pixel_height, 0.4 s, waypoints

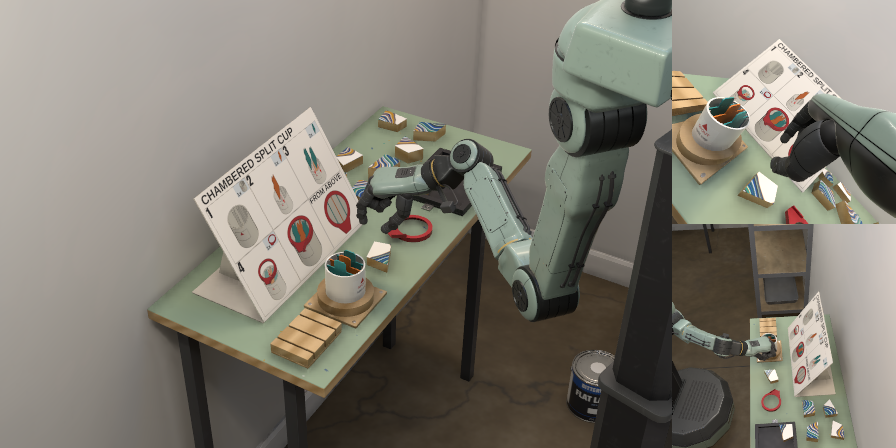R 57 1255 1697, -31 94 13, -92 -33 21, 16, tips 20 32 149, 20 81 150, 8 52 89, -13 48 80. Camera 1390, -1 60 80, 100 2 0

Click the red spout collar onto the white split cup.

R391210119480559492501t500499500i500500500m500500500r500500499
